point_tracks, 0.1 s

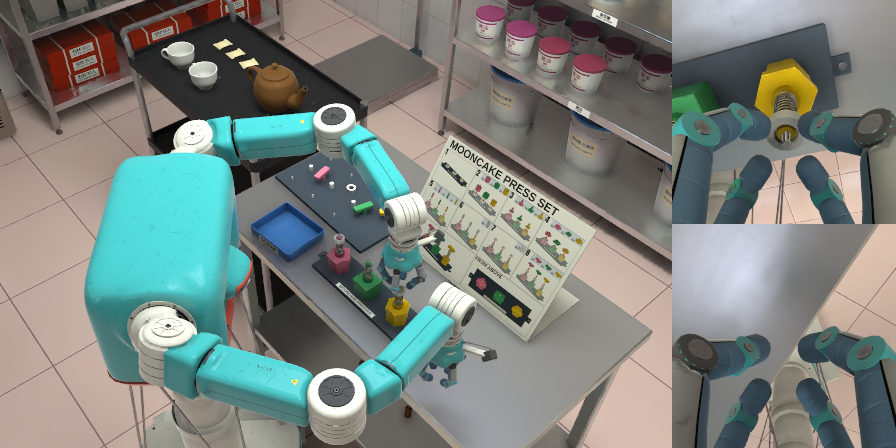R 207 299 1447, -1 71 71, -92 28 -28, 27, tips 0 -20 123, 20 0 123, 0 20 123, -20 0 123. L 141 128 1573, 2 70 71, 94 23 -25, 26, tips 0 20 122, 19 0 122, 0 -20 122, -20 0 122. Base. Camera 1339, -1 -71 -71
0: (444.7, 336.3, 1.362)
1: (448.0, 367.8, 1.454)
2: (427.7, 375.5, 1.441)
3: (0.000, -0.020, 0.123)
4: (0.020, 0.000, 0.123)
5: (0.000, 0.020, 0.123)
6: (-0.020, 0.000, 0.123)
10: (401.9, 243.9, 1.488)
11: (409.4, 284.1, 1.567)
12: (389.1, 278.7, 1.579)
13: (0.000, 0.020, 0.122)
14: (0.019, 0.000, 0.122)
15: (0.000, -0.020, 0.122)
16: (-0.020, 0.000, 0.122)
base: (0.000, 0.000, 0.000)

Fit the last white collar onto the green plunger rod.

0: (444.6, 336.2, 1.362)
1: (448.0, 367.6, 1.454)
2: (427.6, 375.4, 1.440)
10: (398.8, 228.7, 1.493)
11: (409.0, 270.5, 1.570)
12: (383.6, 263.3, 1.586)
13: (0.000, 0.026, 0.123)
14: (0.026, 0.000, 0.123)
15: (0.000, -0.027, 0.123)
16: (-0.026, 0.000, 0.123)
base: (0.000, 0.000, 0.001)
